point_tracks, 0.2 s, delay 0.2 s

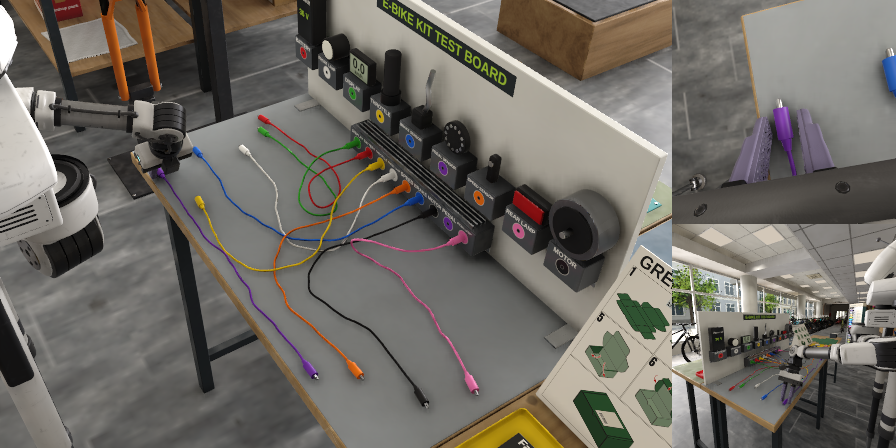R -388 -119 1664, -28 35 89, 84 -36 41, 25. Base. Camera 1036, 0 -75 -67
0: (163.8, 145.2, 1.557)
1: (149.8, 172.7, 1.655)
2: (168.9, 165.8, 1.673)
base: (0.000, 0.000, 0.000)

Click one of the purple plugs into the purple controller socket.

0: (163.3, 145.7, 1.558)
1: (155.2, 171.3, 1.661)
2: (163.6, 168.3, 1.669)
